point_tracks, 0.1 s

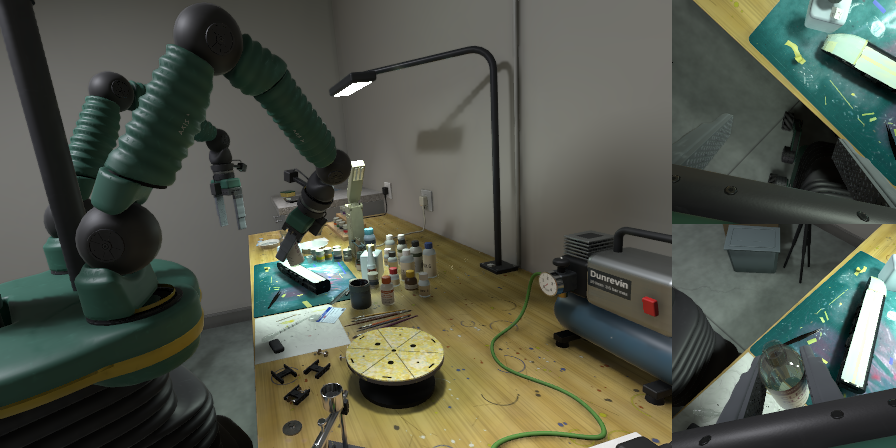R -118 64 899, -43 68 59, 40 -44 80, 36. L -332 -1 1199, 11 97 21, 68 8 -73, 110. Base. Camera 1162, -11 -97 -21
0: (305.1, 215.0, 0.828)
1: (279.7, 255.7, 0.876)
2: (291.6, 243.9, 0.921)
10: (224.9, 185.5, 1.174)
11: (241.6, 224.3, 1.152)
12: (222.1, 221.2, 1.246)
base: (0.000, 0.000, 0.000)

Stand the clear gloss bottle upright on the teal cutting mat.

0: (302.6, 215.9, 0.864)
1: (277.0, 251.2, 0.920)
2: (290.8, 241.9, 0.961)
